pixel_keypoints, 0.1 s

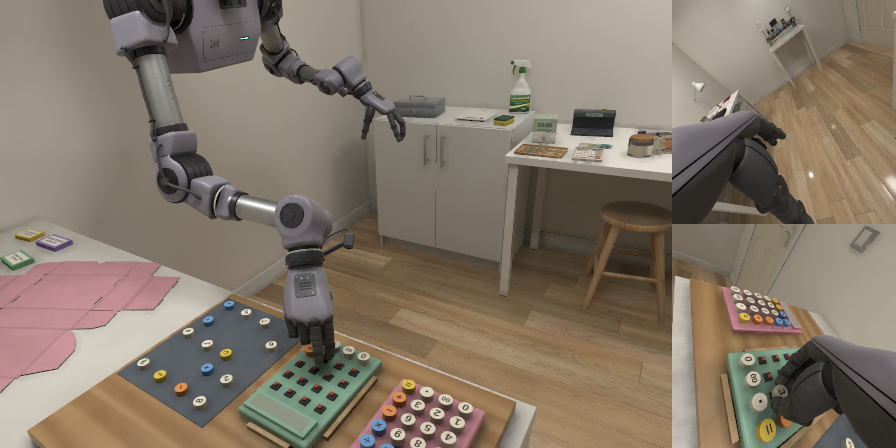R -20 208 803, 8 90 42, 10 41 -91, 14, tips 16 33 124, 22 62 125, 5 62 125, -12 43 56, -28 40 51. L 141 -271 1476, 8 90 42, -91 -10 39, 96, tips 15 12 123, 26 -105 124, 5 -106 125, -16 -106 122, -40 -102 103. Base. Camera 588, -8 -90 -42

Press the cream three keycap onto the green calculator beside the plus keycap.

R480597504486681496487692511t501510497i499493498m500496499r500500500l500500500 B500500500
